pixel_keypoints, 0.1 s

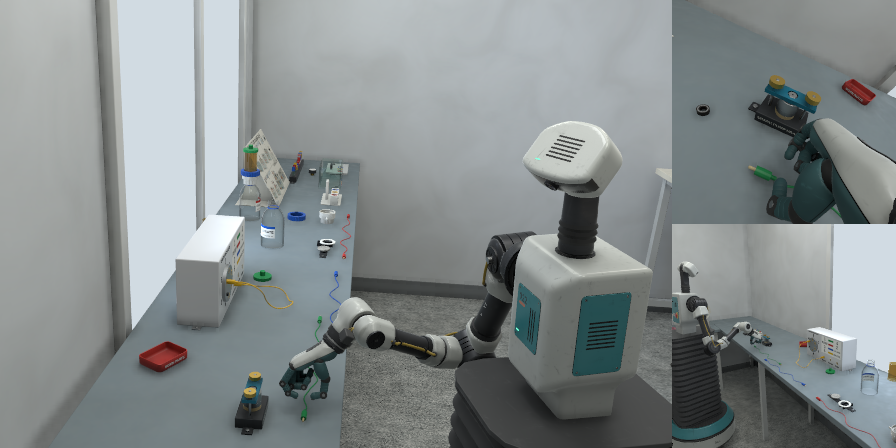R -72 397 1526, -7 100 3, -100 -8 4, 14, tips 18 26 106, 18 67 108, 7 43 74, -10 40 66, -21 39 59. Base. Camera 896, 5 -95 -32

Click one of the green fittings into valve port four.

R470702495476783495458781495t500500500i500500500m500500500r500500500l500500500 B500500500
